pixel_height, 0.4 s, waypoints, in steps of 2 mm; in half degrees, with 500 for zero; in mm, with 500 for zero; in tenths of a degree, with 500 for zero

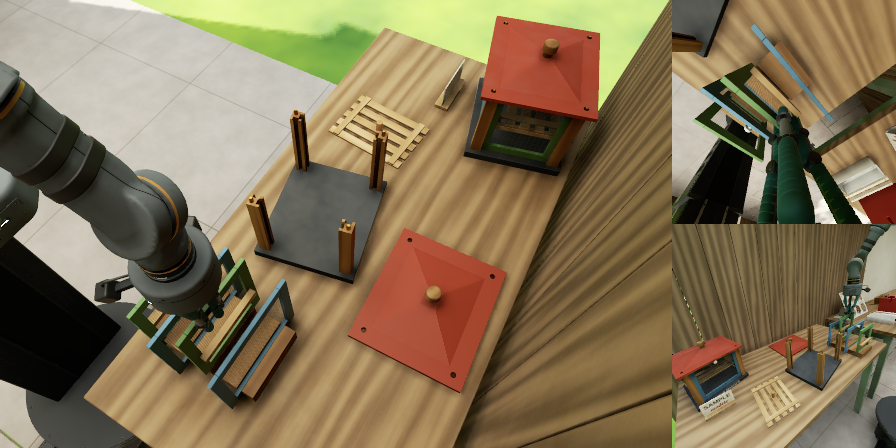R -203 708 258, 0 100 0, 86 0 -50, 13. Base. Camera 1680, -1 86 51, 100 1 0

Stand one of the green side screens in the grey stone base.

R208315486500500500487 B500508500
